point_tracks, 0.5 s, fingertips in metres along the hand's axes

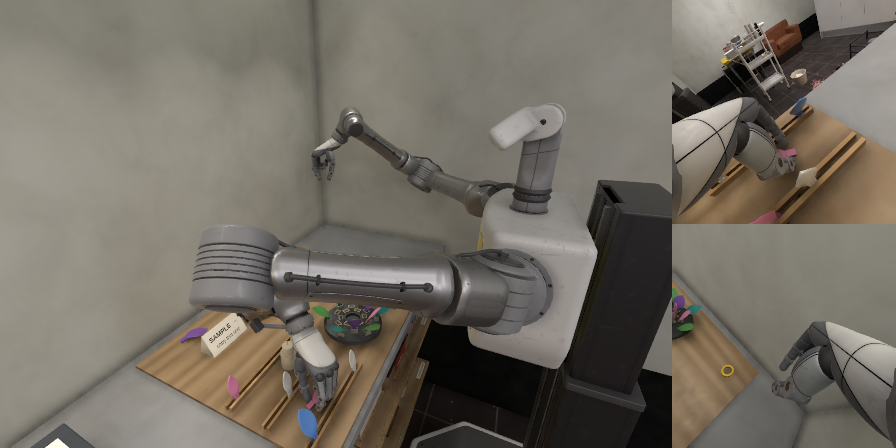R -46 -180 1260, 5 92 38, -98 -4 21, 10, tips 16 32 134, 17 68 135, 7 48 80, -11 44 71. L -50 377 705, -4 97 24, -72 -19 66, 10, tips 16 -32 134, 16 -69 136, 6 -47 80, -11 -43 71. Base. Camera 641, -3 -92 -38
0: (321.0, 143.8, 1.214)
1: (326.7, 175.7, 1.257)
2: (319.2, 175.6, 1.263)
3 thumb: (0.016, 0.032, 0.134)
4 index: (0.017, 0.068, 0.135)
5 middle: (0.007, 0.048, 0.080)
6 ring: (-0.011, 0.044, 0.071)
10: (313.2, 350.1, 0.677)
11: (307.1, 395.7, 0.715)
12: (316.5, 403.3, 0.695)
13 thumb: (0.016, -0.032, 0.134)
14 index: (0.016, -0.069, 0.136)
15 middle: (0.006, -0.047, 0.080)
16 ring: (-0.011, -0.043, 0.071)
base: (0.000, 0.000, 0.000)

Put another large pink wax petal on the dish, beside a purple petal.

0: (321.1, 143.7, 1.213)
1: (326.9, 175.7, 1.256)
2: (319.3, 175.6, 1.263)
4 index: (0.016, 0.069, 0.135)
5 middle: (0.007, 0.047, 0.080)
10: (313.4, 350.3, 0.678)
11: (308.4, 396.6, 0.714)
12: (315.6, 402.4, 0.699)
13 thumb: (0.017, -0.037, 0.134)
14 index: (0.017, -0.063, 0.136)
16 ring: (-0.011, -0.043, 0.072)
